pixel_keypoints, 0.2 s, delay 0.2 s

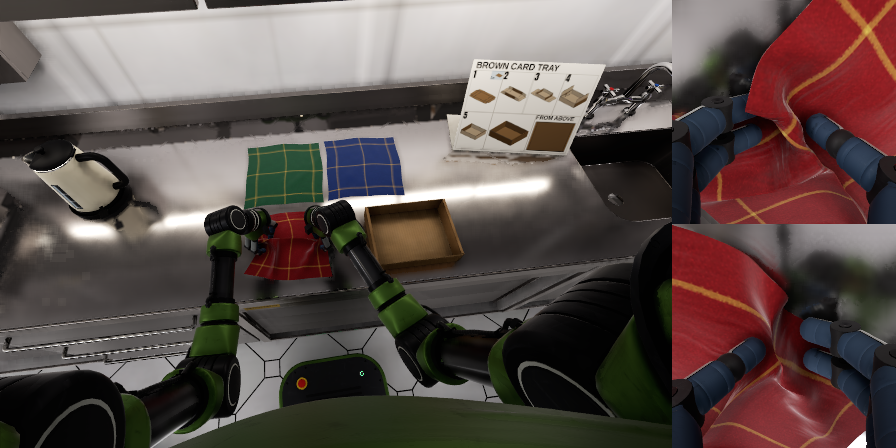R -48 49 951, 0 48 88, 68 64 -36, 24, tips 0 -21 146, 12 19 146, -12 20 146. L -221 57 946, 0 49 87, 58 -71 40, 29, tips 0 24 146, 12 -22 147, -12 -22 147. Base. Camera 873, 0 -48 -88

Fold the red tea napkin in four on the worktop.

R481495503479518500485528505t500508500i500494500m500494500 L422499503434521499426532505t500493500i500508500m500508500 B500500500
